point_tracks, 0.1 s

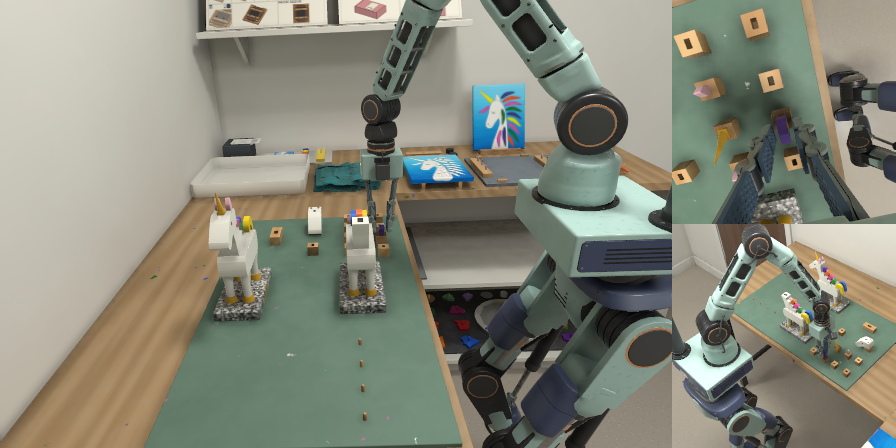R 112 -3 1139, 4 91 41, 100 -4 -2, 24. Base. Camera 547, -4 -91 -42
0: (380.1, 175.5, 1.089)
1: (371.3, 222.1, 1.139)
2: (389.4, 221.4, 1.138)
base: (0.000, 0.000, 0.000)

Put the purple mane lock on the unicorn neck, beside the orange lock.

0: (380.2, 175.1, 1.089)
1: (374.8, 221.6, 1.139)
2: (385.9, 221.2, 1.138)
